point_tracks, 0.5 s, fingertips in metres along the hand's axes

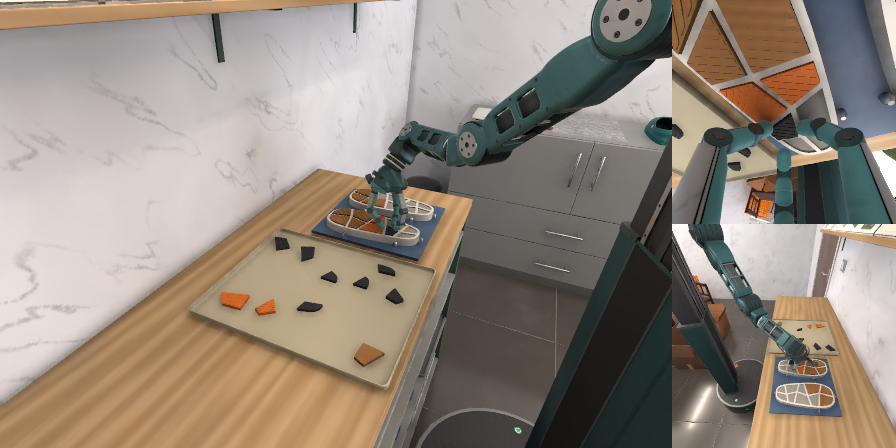R 151 0 1102, 7 97 22, 100 -7 1, 34, tips 0 -24 152, 22 13 152, -23 13 152. Base. Camera 622, 1 -86 -51
0: (388.0, 179.7, 1.075)
1: (379.8, 223.6, 1.102)
2: (399.3, 222.2, 1.102)
3 thumb: (0.000, -0.024, 0.152)
4 index: (0.022, 0.013, 0.152)
5 middle: (-0.023, 0.013, 0.152)
base: (0.000, 0.000, 0.000)

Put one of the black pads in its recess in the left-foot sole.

0: (388.4, 176.6, 1.069)
1: (379.3, 220.8, 1.095)
2: (399.8, 219.6, 1.096)
3 thumb: (0.000, -0.027, 0.152)
4 index: (0.023, 0.013, 0.152)
5 middle: (-0.024, 0.013, 0.152)
